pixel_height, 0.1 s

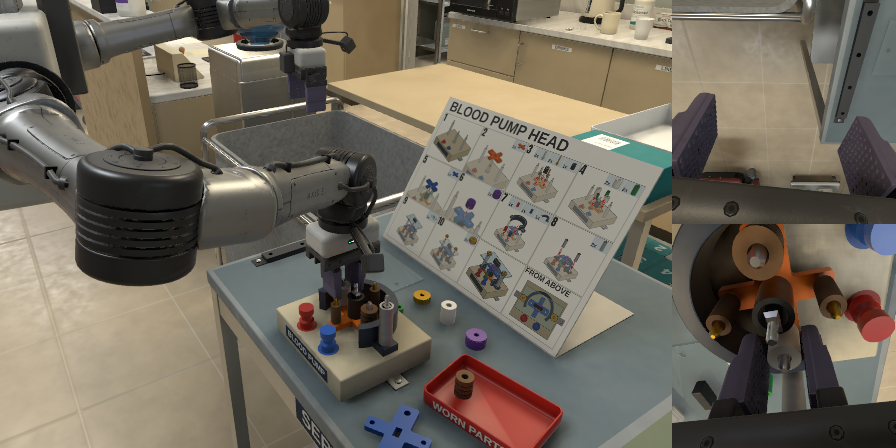R 6 475 685, 0 100 0, -85 0 -53, 28. L -62 313 1098, 0 100 0, 38 0 -92, 94. Base. Camera 563, 0 48 88, 100 1 0

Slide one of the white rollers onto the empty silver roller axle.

R342282088500500500510 B500500500
